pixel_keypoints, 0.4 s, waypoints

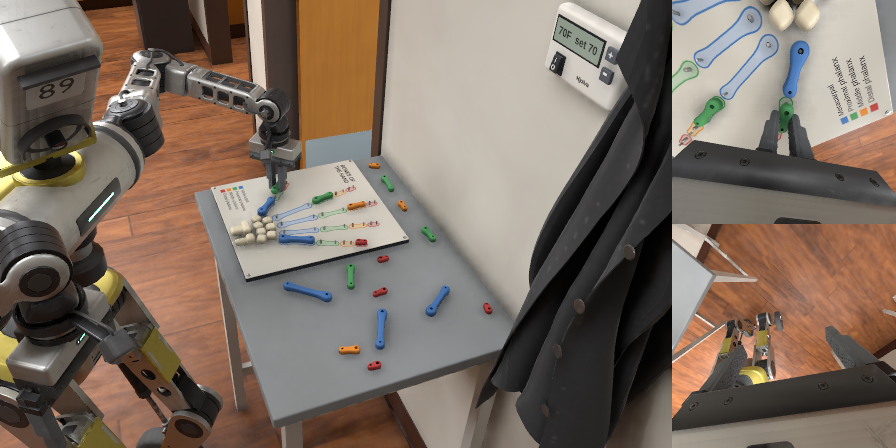R -290 197 728, -1 78 63, -24 61 -76, 110. L -139 -94 1491, -1 78 63, -93 -25 28, 14. Base. Camera 910, 1 -78 -63

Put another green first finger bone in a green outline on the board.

R223648500 L438378501437441499444444502 B500500500
